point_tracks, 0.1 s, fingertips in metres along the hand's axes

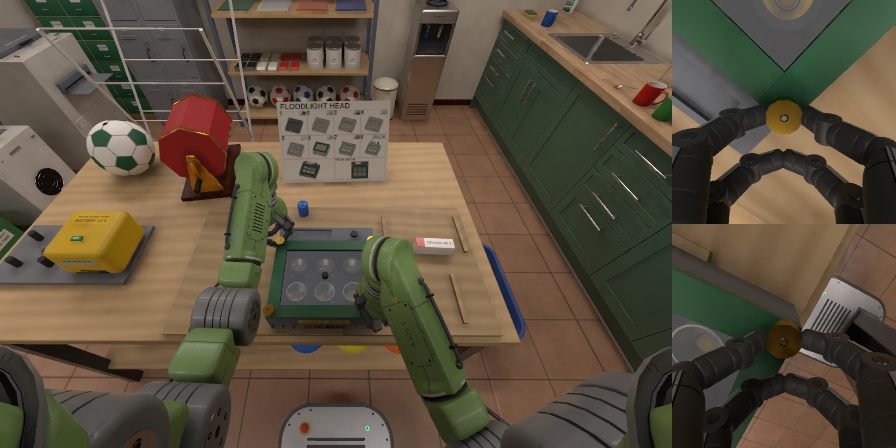R 87 218 660, -1 62 78, 46 70 -55, 20, tips 19 -18 146, 18 19 146, -18 5 141, -18 -5 141. L -176 36 803, 0 62 79, -74 53 -42, 20, tips 19 18 146, 18 -18 146, -18 -5 141, -18 5 141. Base. Head 0 52. Camera 773, 0 -62 -79
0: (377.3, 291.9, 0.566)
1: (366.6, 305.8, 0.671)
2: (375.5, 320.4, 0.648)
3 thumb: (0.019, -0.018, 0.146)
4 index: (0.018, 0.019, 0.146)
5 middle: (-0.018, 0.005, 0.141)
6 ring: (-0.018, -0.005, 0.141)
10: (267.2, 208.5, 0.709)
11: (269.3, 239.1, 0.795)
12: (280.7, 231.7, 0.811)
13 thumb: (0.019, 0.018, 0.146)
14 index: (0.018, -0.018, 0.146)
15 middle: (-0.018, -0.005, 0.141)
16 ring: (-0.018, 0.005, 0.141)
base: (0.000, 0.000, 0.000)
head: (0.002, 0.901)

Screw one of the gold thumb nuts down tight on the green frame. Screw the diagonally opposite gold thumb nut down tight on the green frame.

0: (376.7, 290.4, 0.567)
1: (368.4, 306.8, 0.669)
2: (372.6, 316.5, 0.654)
3 thumb: (0.018, 0.013, 0.130)
4 index: (0.018, -0.022, 0.121)
5 middle: (-0.018, -0.021, 0.124)
6 ring: (-0.018, 0.021, 0.124)
10: (268.1, 207.8, 0.710)
11: (271.9, 236.7, 0.800)
12: (279.8, 232.9, 0.808)
13 thumb: (0.019, -0.013, 0.129)
14 index: (0.018, 0.024, 0.120)
15 middle: (-0.018, 0.022, 0.124)
16 ring: (-0.018, -0.022, 0.123)
